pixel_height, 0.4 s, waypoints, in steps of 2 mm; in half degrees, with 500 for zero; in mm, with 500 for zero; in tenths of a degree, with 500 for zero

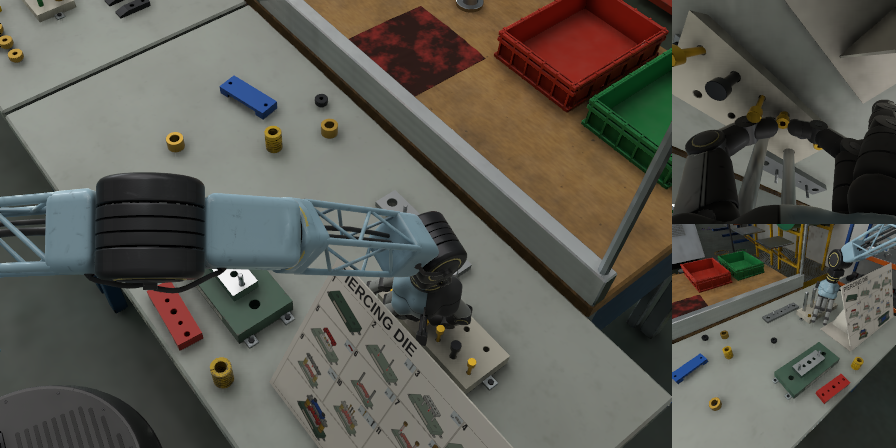R 163 1221 693, 6 99 13, -98 4 22, 11, tips 0 -20 158, 30 116 164, 0 15 160, -30 116 164. Base. Camera 2118, 0 80 59, 100 0 0

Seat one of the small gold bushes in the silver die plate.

R424294485500500500489t500505498i500494504m500491496r500494504 B500500500
